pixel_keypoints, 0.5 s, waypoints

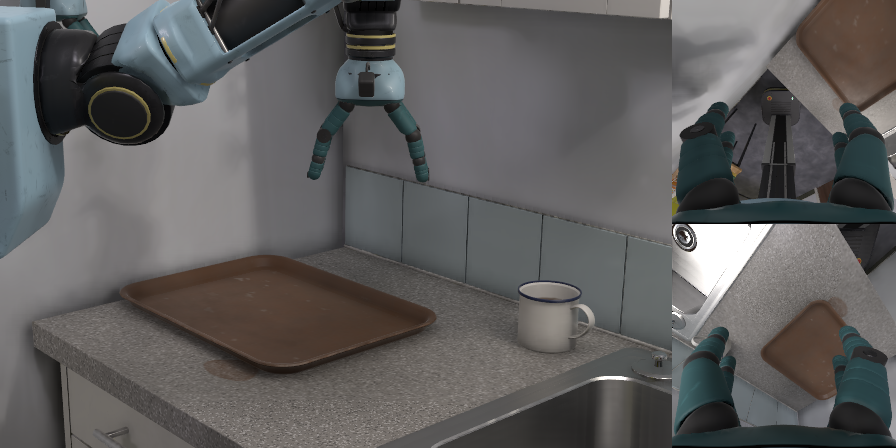R 40 -70 1351, -1 97 26, -100 -3 7, 112, tips 19 -66 131, 19 66 131, -19 66 131, -19 -66 131. L -380 -198 1498, -1 97 26, 100 3 -7, 112, tips 19 66 131, 19 -66 131, -19 -66 131, -19 66 131. Camera 568, 1 -97 -26

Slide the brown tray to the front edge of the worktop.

R456430559476561587383541546 L217148500270281500176279500
